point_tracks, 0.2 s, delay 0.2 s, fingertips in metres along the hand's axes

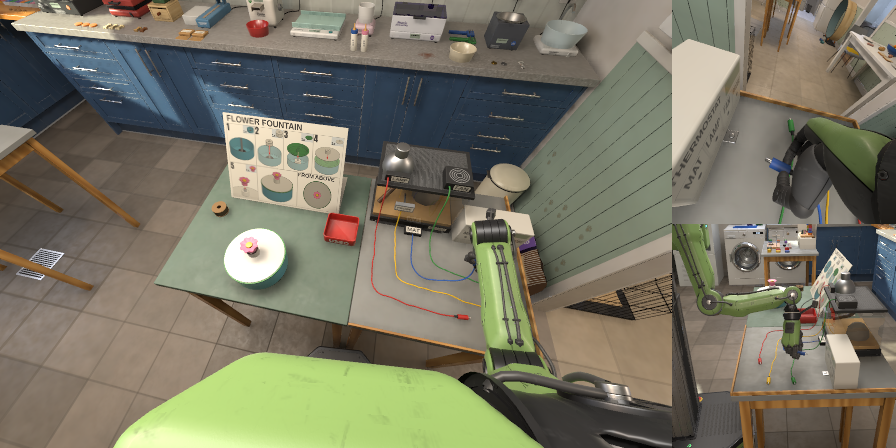R 420 128 746, -14 29 95, 82 57 -5, 2, tips 17 33 107, 18 58 108, 6 44 65, -10 42 58. Base. Camera 744, 0 -54 -84
0: (503.8, 258.9, 0.633)
1: (469.4, 262.8, 0.747)
2: (475.6, 267.0, 0.746)
3 thumb: (0.017, 0.033, 0.107)
4 index: (0.018, 0.058, 0.108)
5 middle: (0.006, 0.044, 0.065)
6 ring: (-0.010, 0.042, 0.058)
base: (0.000, 0.000, 0.000)

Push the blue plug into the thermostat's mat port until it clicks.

0: (498.4, 253.8, 0.646)
1: (463.5, 259.1, 0.757)
2: (469.2, 261.1, 0.759)
3 thumb: (0.017, 0.037, 0.105)
4 index: (0.020, 0.053, 0.106)
5 middle: (0.007, 0.044, 0.066)
6 ring: (-0.010, 0.042, 0.059)
